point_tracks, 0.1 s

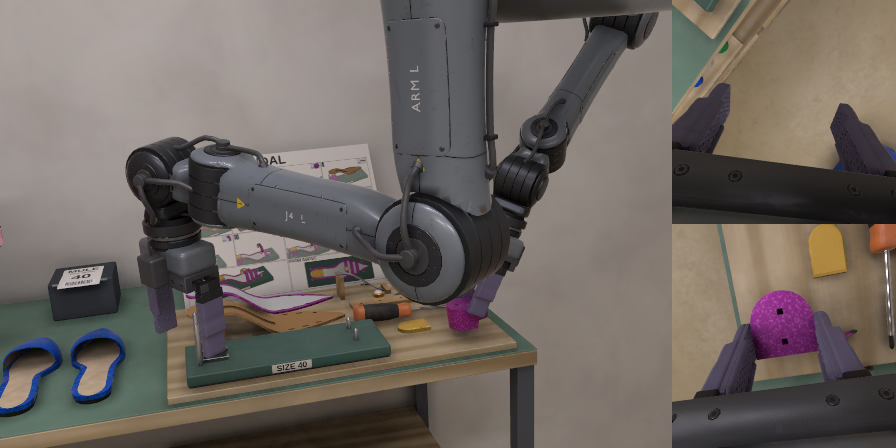R 215 124 1184, -35 92 15, -22 -23 95, 54. L -184 136 921, 7 94 32, 71 18 -68, 94. Base. Camera 504, -7 -96 -25
0: (498.0, 231.2, 1.166)
1: (478.3, 308.0, 1.149)
2: (460.3, 292.6, 1.219)
10: (174.5, 241.5, 0.882)
11: (215.2, 344.7, 0.882)
12: (162.5, 319.2, 0.959)
base: (0.000, 0.000, 0.000)

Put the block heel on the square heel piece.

0: (476.8, 220.4, 1.157)
1: (455.4, 296.5, 1.144)
2: (440.8, 283.6, 1.205)
10: (174.4, 241.3, 0.883)
11: (215.0, 344.5, 0.882)
12: (162.3, 319.1, 0.960)
